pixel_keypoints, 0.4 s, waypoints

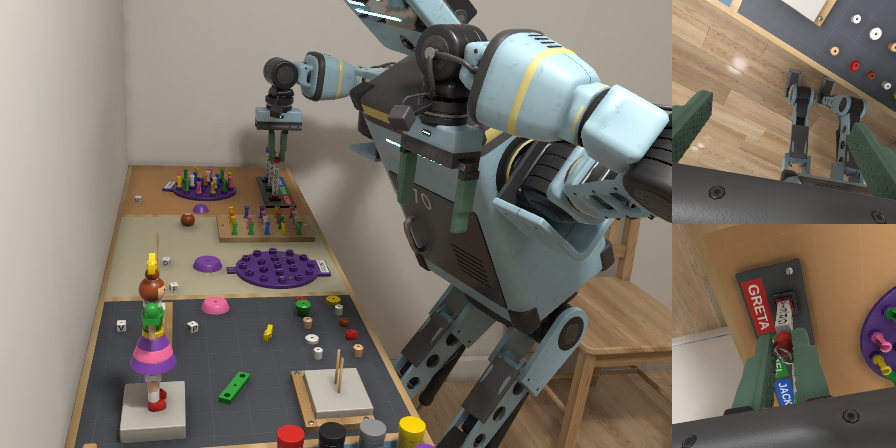R -149 -169 1714, -7 93 35, -97 1 -23, 15. L 129 -21 928, -8 93 35, -50 -34 80, 110. Base. Camera 576, 8 -93 -35

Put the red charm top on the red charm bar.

R442335503445405502434404503 L605346500
